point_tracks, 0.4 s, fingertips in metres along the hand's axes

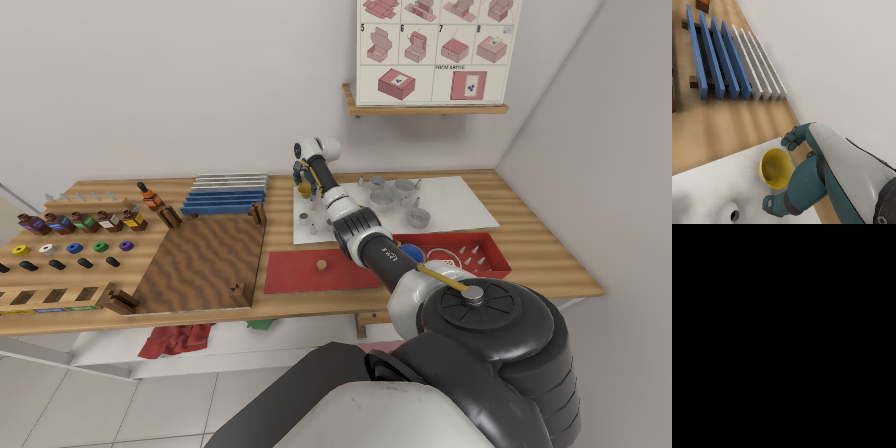R -115 -145 862, -2 67 74, -70 -54 47, 76, tips 15 2 124, 23 92 125, 6 92 125, -10 40 66, -21 39 60. Base. Camera 608, 2 -66 -75
0: (302.5, 157.8, 0.772)
1: (313.3, 191.3, 0.839)
2: (297.4, 179.8, 0.884)
3 thumb: (0.015, 0.002, 0.124)
4 index: (0.023, 0.092, 0.125)
5 middle: (0.006, 0.092, 0.125)
6 ring: (-0.010, 0.040, 0.066)
7 little: (-0.021, 0.039, 0.060)
base: (0.000, 0.000, 0.000)

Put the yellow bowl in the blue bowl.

0: (302.5, 160.1, 0.778)
1: (313.3, 193.1, 0.846)
2: (297.6, 181.6, 0.890)
4 index: (0.023, 0.092, 0.126)
